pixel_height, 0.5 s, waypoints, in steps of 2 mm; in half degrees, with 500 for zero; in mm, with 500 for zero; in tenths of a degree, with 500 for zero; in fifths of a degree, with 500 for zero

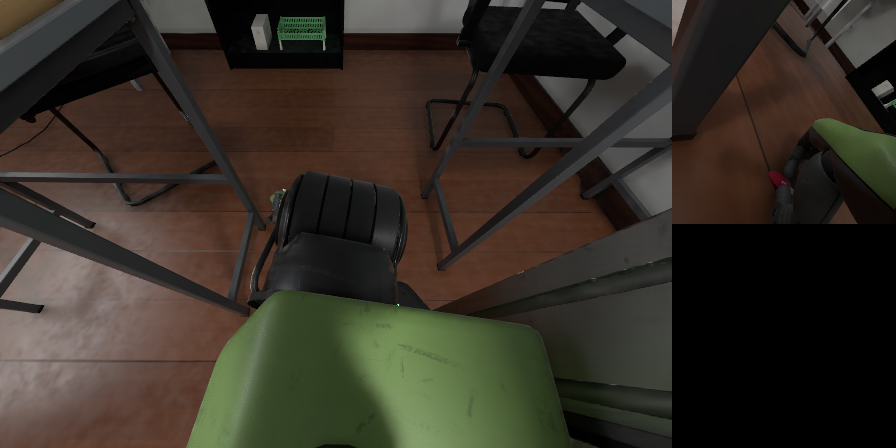R -233 847 556, 16 98 12, -60 0 80, 4, tips 17 33 106, 18 59 107, 7 44 70, -10 40 62. Base. Head -82 60. Camera 844, 0 87 49, 100 0 0

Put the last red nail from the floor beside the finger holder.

R284208000501500499496t500503499i500496499m500500495r500501497 B500500500 E501500
